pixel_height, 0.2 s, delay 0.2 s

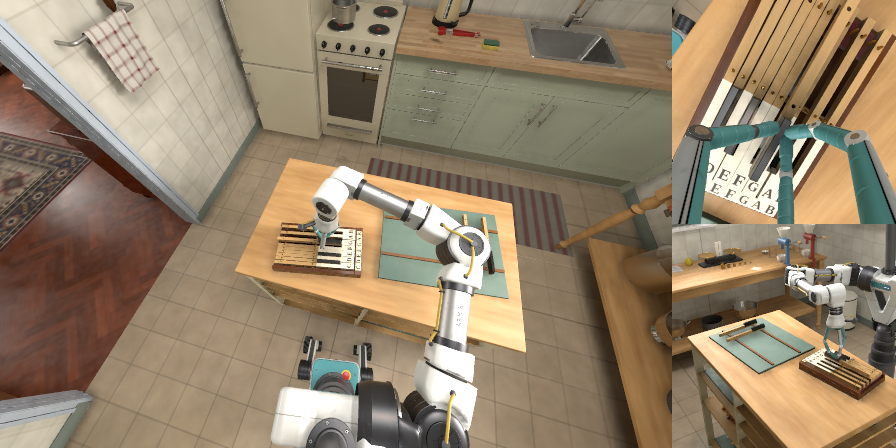R -51 811 373, -12 99 5, 9 -4 100, 4, tips 0 -12 198, 4 5 197, -4 5 196. Base. Camera 907, 0 88 47, 100 0 0

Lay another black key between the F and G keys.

R322239085500500501522t500523491i476483486m524483487
